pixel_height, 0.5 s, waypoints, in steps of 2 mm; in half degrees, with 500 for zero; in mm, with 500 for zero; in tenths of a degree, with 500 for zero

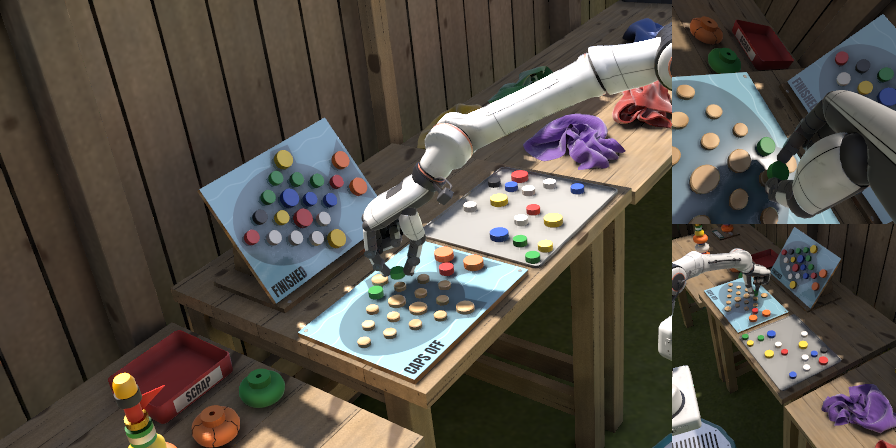R -18 881 1415, 0 100 1, -99 0 16, 11, tips 21 44 176, 22 90 178, 10 64 89, -14 61 79, -31 59 72. Base. Camera 1764, -8 47 88, 99 16 0

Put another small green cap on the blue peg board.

R398279427499500500489t501512497i501489497m500500500r499500500l501500501 B500500500
